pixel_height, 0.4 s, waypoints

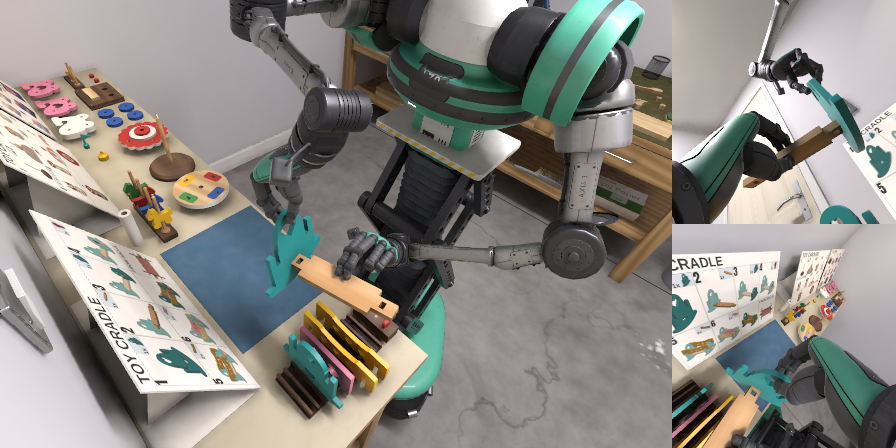R -57 432 434, 13 99 -3, -87 13 47, 5, tips 15 36 124, 23 56 125, 6 55 125, -10 43 56, -22 42 51. L 48 536 395, -56 2 -83, 8 100 -3, 8, tips 15 -36 125, 23 -58 125, 7 -58 125, -10 -43 56, -22 -42 51. Base. Camera 747, 4 72 70, 100 -6 0

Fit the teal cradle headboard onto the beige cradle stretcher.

R283214315500500500495t500512496i499495498m499495498r500500500l501500500 L339270213499498498492t501488496i499507498m499504499r500500500l501501501 B500500500
